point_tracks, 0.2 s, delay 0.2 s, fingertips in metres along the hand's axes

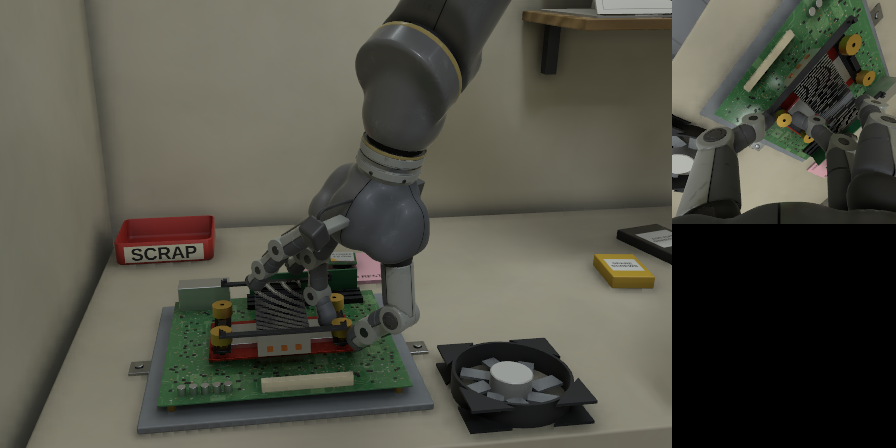R 7 98 721, -22 84 50, -72 -49 50, 21, tips 0 -24 174, 30 101 174, 0 20 178, -30 100 175. Base. Camera 398, 0 -94 -34
0: (370.8, 220.2, 0.661)
1: (356.7, 328.9, 0.711)
2: (327.9, 306.8, 0.732)
3 thumb: (0.000, -0.024, 0.174)
4 index: (0.030, 0.101, 0.174)
5 middle: (0.000, 0.020, 0.178)
6 ring: (-0.030, 0.100, 0.175)
base: (0.000, 0.000, 0.000)

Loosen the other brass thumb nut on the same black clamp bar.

0: (365.8, 222.3, 0.657)
1: (354.0, 330.0, 0.709)
2: (331.0, 306.2, 0.734)
3 thumb: (0.000, -0.022, 0.174)
5 middle: (0.000, 0.021, 0.177)
